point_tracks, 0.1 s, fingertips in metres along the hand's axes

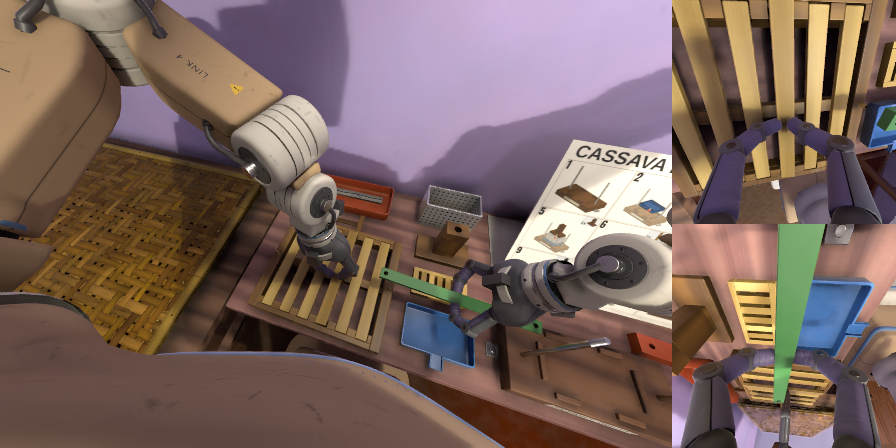R 209 136 421, -31 38 87, -33 82 -47, 12, tips 0 -15 129, 0 14 131. L -2 102 478, 17 60 78, 93 17 -34, 5, tips 0 12 145, 0 -10 146. Base. Head 16 55. Camera 496, 0 -57 -82
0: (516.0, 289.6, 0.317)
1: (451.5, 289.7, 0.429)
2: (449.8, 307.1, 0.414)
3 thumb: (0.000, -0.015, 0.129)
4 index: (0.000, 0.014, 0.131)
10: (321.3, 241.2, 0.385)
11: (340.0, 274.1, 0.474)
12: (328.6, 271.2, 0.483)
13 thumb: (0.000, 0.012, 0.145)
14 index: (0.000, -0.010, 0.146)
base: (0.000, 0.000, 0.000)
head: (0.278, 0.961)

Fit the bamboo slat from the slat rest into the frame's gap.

0: (515.7, 289.3, 0.317)
1: (451.0, 292.8, 0.426)
2: (450.0, 303.6, 0.417)
3 thumb: (0.000, 0.002, 0.119)
4 index: (0.000, -0.015, 0.108)
10: (321.7, 240.9, 0.386)
11: (338.0, 273.7, 0.477)
12: (329.0, 271.3, 0.483)
13 thumb: (0.000, -0.004, 0.138)
14 index: (0.000, 0.013, 0.133)
